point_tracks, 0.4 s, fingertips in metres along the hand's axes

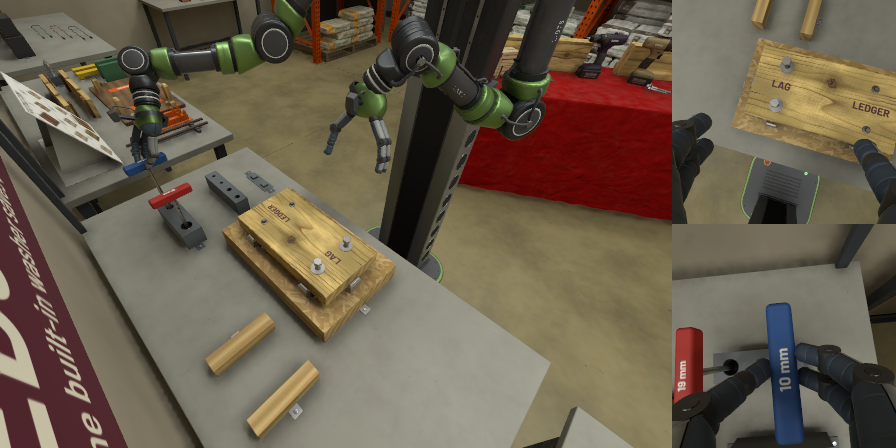R -522 -172 825, -33 84 43, -71 -52 47, 18, tips 0 -18 145, 12 17 146, -12 17 146. L 40 -149 668, -19 89 41, -83 -37 42, 120, tips 0 69 145, 12 -68 147, -12 -68 147. Base. Camera 1525, 2 -68 -73
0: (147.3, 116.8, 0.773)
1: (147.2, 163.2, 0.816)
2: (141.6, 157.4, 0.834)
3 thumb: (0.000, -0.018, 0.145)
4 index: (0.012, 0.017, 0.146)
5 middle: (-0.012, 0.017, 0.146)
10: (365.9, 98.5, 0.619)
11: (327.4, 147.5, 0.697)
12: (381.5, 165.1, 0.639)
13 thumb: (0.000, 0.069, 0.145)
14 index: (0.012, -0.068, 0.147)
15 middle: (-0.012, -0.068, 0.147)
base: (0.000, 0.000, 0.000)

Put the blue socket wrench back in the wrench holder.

0: (149.6, 121.1, 0.781)
1: (148.3, 165.6, 0.827)
2: (144.9, 162.1, 0.838)
3 thumb: (0.000, -0.009, 0.142)
4 index: (0.012, 0.011, 0.144)
5 middle: (-0.012, 0.011, 0.144)
10: (366.1, 98.5, 0.619)
11: (327.5, 147.4, 0.697)
12: (381.5, 165.1, 0.639)
13 thumb: (0.000, 0.069, 0.146)
